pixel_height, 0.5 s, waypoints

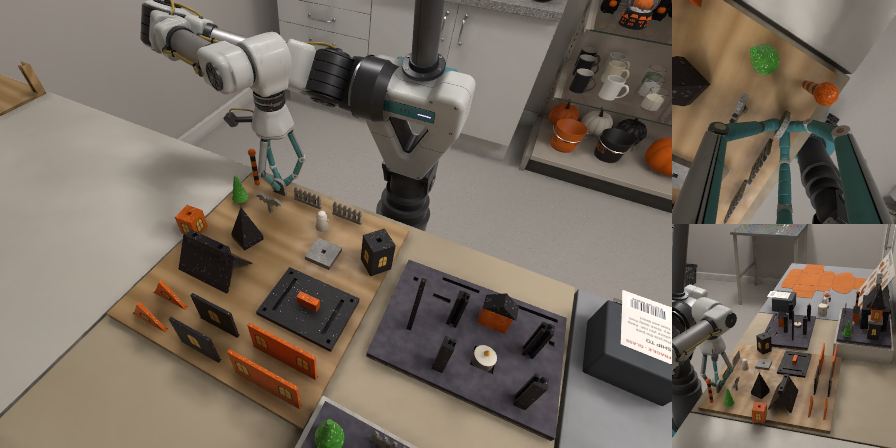R -121 609 686, 0 100 0, 46 0 89, 4, tips 0 -12 199, 4 5 198, -6 5 197. Base. Camera 651, 1 74 68, 100 -1 0

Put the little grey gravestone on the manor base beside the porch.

R278168085500500500496t500509497i492493496m506495497 B500500500
